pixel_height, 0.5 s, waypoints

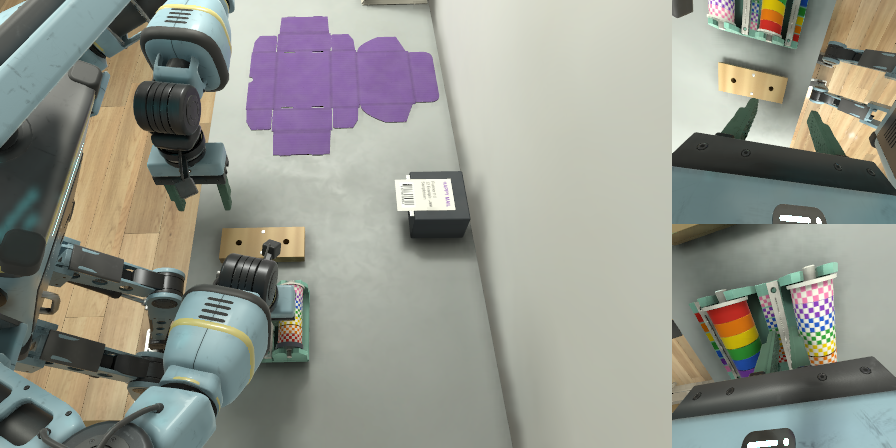R -132 839 309, 0 100 9, 100 0 1, 16. L -236 696 467, 0 100 -8, -100 0 -1, 69. Base. Camera 882, -1 85 52, 100 1 0

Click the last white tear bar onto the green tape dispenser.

R257324128500499500499 L203201187 B500500500
